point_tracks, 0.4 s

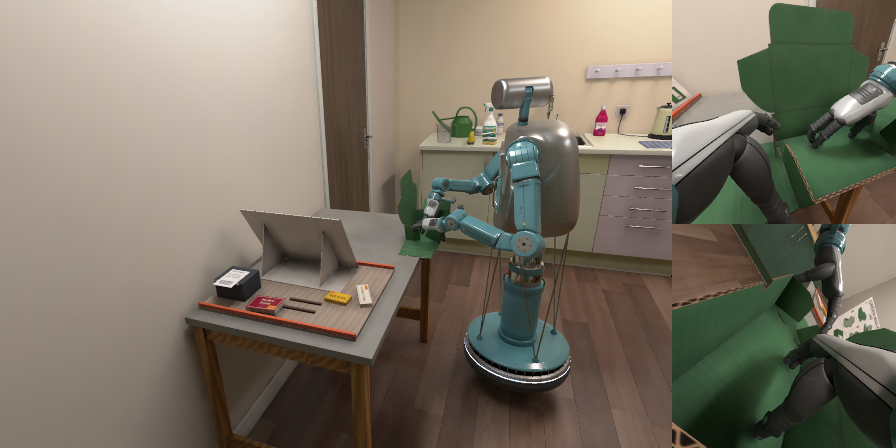R 425 18 1955, -24 85 46, -43 33 -84, 91, tips 13 -6 124, 20 100 125, 4 99 125. L 421 36 1800, 21 45 87, 92 20 -33, 96, tips -12 14 117, 24 -118 117, 3 -122 118. Base. Camera 771, -6 -93 -37
0: (432.5, 204.9, 1.900)
1: (426.5, 223.0, 2.002)
2: (420.8, 230.8, 1.909)
3: (0.013, -0.006, 0.124)
4: (0.020, 0.100, 0.125)
5: (0.004, 0.099, 0.125)
10: (430.1, 218.9, 1.696)
11: (443.6, 234.0, 1.781)
12: (417.3, 228.5, 1.819)
13: (-0.012, 0.014, 0.117)
14: (0.024, -0.118, 0.117)
15: (0.003, -0.122, 0.118)
base: (0.000, 0.000, 0.000)

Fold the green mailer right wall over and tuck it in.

0: (432.2, 207.2, 1.906)
1: (426.5, 225.1, 2.007)
2: (421.0, 233.1, 1.917)
3: (0.016, -0.004, 0.125)
4: (0.021, 0.098, 0.126)
10: (429.8, 219.7, 1.697)
11: (443.8, 234.7, 1.781)
12: (417.5, 229.3, 1.821)
13: (-0.008, 0.018, 0.116)
14: (0.022, -0.119, 0.117)
15: (0.004, -0.119, 0.119)
